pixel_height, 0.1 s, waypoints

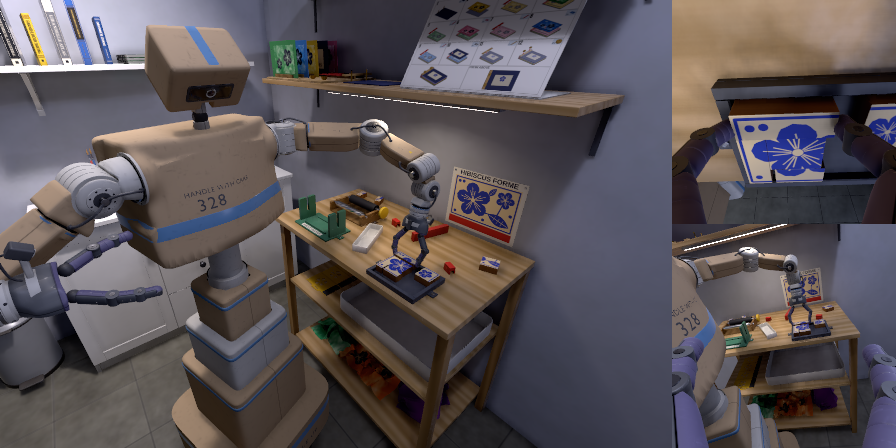R -331 299 439, 73 7 68, 64 24 -72, 126, tips 0 -74 146, 0 74 147. L 229 594 893, -19 97 -15, 63 0 -78, 76, tips 0 47 146, 0 -46 146. Base. Camera 634, 0 46 89, 100 1 0

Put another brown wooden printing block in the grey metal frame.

R136261336500500500500 L405257035500499500486t500461491i500554481 B500500500
